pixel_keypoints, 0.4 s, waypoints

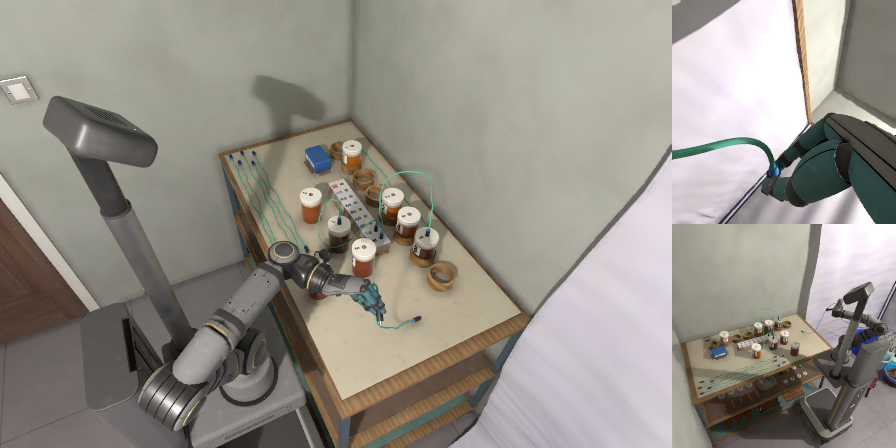R 84 170 843, 67 70 25, 57 -27 -77, 3, tips 12 27 105, 13 48 106, 5 38 53. Base. Camera 1187, 0 -68 -73

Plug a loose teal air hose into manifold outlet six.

R502564502539626499545625505t502515495i502486495m500500500 B500500500
